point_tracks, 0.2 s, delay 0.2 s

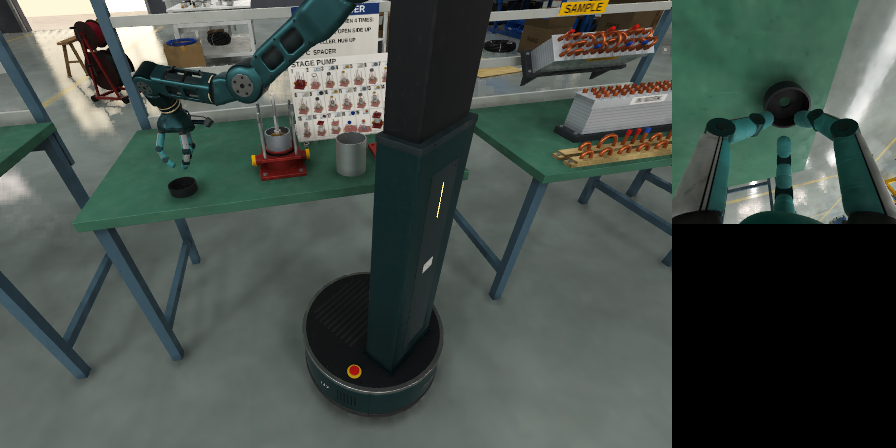R -468 -185 1006, -5 92 38, -26 36 -90, 30, tips 0 -23 153, 20 12 152, -20 12 152. Base. Camera 1328, -3 -79 -62
0: (174.5, 120.5, 0.960)
1: (185.4, 160.2, 1.029)
2: (174.2, 163.4, 0.984)
3: (0.000, -0.023, 0.153)
4: (0.020, 0.012, 0.152)
5: (-0.020, 0.012, 0.152)
base: (0.000, 0.000, 0.000)

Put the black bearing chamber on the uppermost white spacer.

0: (176.6, 127.1, 0.973)
1: (187.3, 166.0, 1.041)
2: (176.4, 169.4, 0.996)
4: (0.019, 0.011, 0.152)
5: (-0.019, 0.012, 0.153)
base: (0.000, 0.000, 0.001)
